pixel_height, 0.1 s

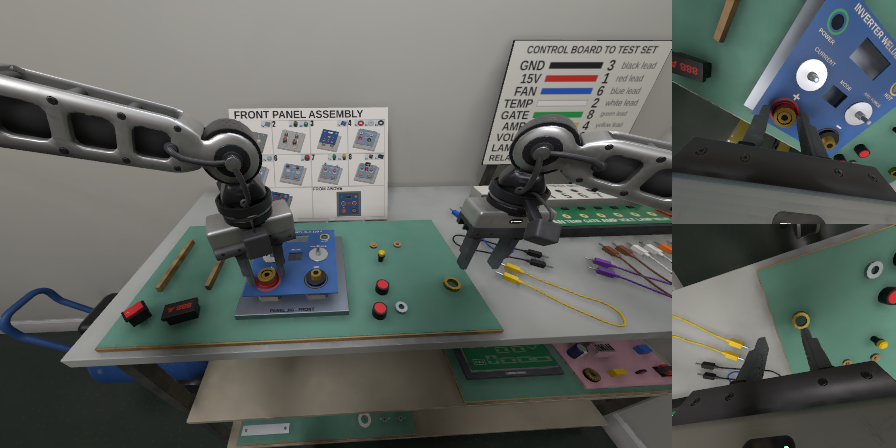R 259 298 283, 0 100 0, -100 0 -1, 46. L -120 297 256, 0 100 0, 90 0 43, 39. Base. Camera 377, 0 60 80, 100 0 0

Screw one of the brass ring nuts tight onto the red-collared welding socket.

R478260080 L265271080500445500500
